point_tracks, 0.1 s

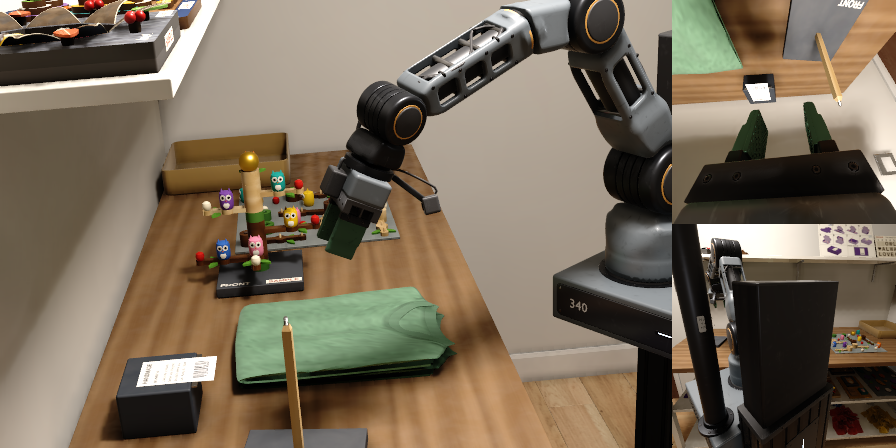R 1 22 1333, -38 89 23, 21 33 -92, 47. Base. Camera 1594, -8 -94 -34
0: (370.3, 159.0, 1.305)
1: (330.8, 230.9, 1.364)
2: (341.2, 247.6, 1.302)
base: (0.000, 0.000, 0.000)

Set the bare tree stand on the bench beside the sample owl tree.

0: (358.7, 180.8, 1.260)
1: (311.5, 251.0, 1.312)
2: (314.2, 264.0, 1.268)
